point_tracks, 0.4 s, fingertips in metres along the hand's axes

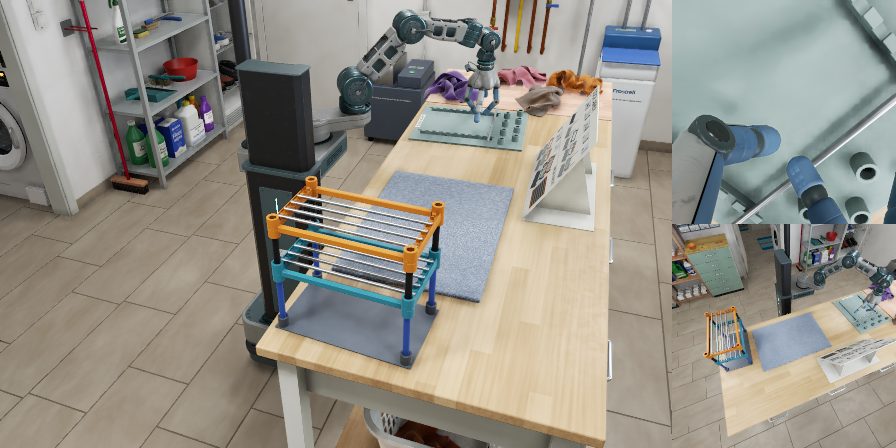R 533 -417 2174, 4 84 55, 95 14 -29, 14, tips 0 -17 158, 124 0 138, 0 16 158, -124 0 138. Base. Camera 1812, -4 -84 -55
0: (483.1, 77.9, 2.108)
1: (475.2, 109.2, 2.179)
2: (484.6, 110.0, 2.169)
3 thumb: (0.000, -0.017, 0.158)
4 index: (0.124, 0.000, 0.138)
5 middle: (0.000, 0.016, 0.158)
6 ring: (-0.124, 0.000, 0.138)
base: (0.000, 0.000, 0.000)

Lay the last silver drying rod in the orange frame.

0: (484.0, 79.8, 2.094)
1: (475.9, 111.3, 2.165)
2: (485.6, 112.1, 2.155)
